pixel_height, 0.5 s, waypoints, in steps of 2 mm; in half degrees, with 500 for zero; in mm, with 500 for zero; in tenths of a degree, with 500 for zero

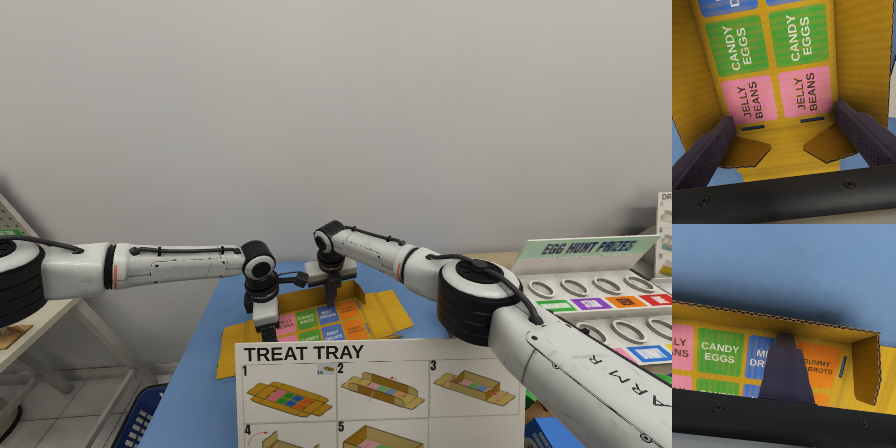R -17 557 439, -3 99 10, 96 0 27, 0. L -156 557 334, 0 100 0, 26 0 -97, 120. Base. Camera 1379, 0 54 84, 100 0 0

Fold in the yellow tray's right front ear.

R336302430491490496500 L286335410500490500483
